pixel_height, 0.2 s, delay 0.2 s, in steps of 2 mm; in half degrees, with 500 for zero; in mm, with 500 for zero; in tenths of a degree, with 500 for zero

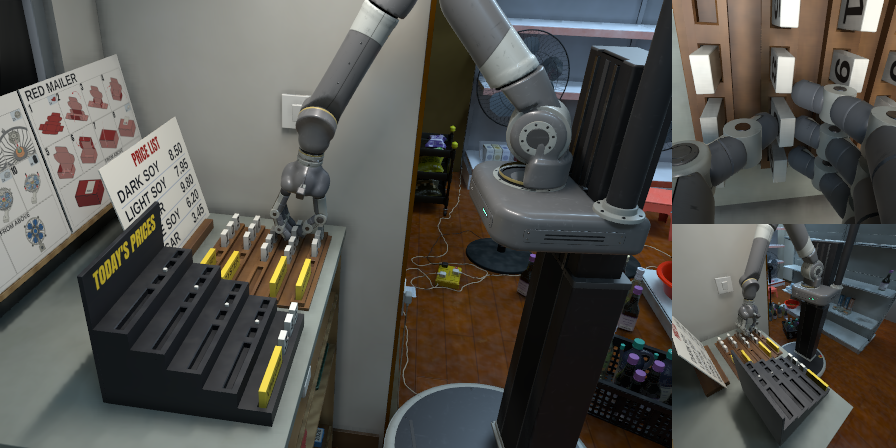R -73 632 1193, -17 98 2, -98 -17 14, 9, tips 0 -16 175, 30 14 178, 0 16 178, -30 15 177. Base. Camera 1541, 2 46 89, 100 -4 0

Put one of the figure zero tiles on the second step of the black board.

R295215473500500500491t500502499i500499500m500498499r500500500 B500500500
